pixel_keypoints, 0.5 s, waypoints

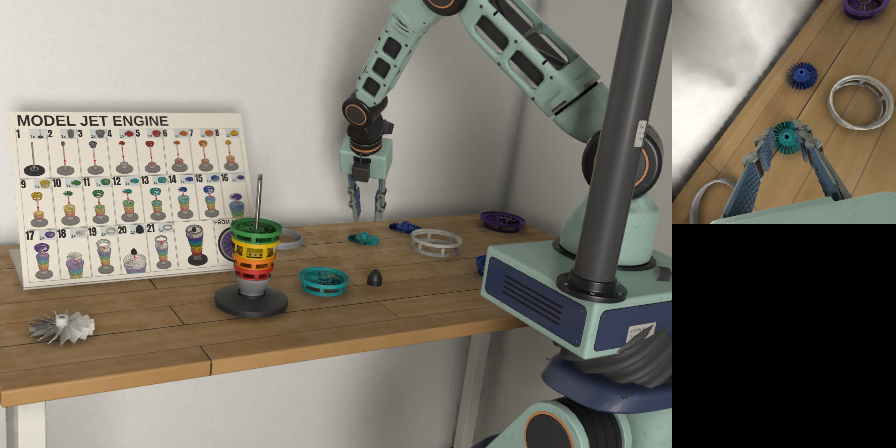R 67 -30 1699, 5 68 73, 96 17 -22, 34. Base. Camera 1300, 10 -95 -30

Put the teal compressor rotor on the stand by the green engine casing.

R526440507 B500500500
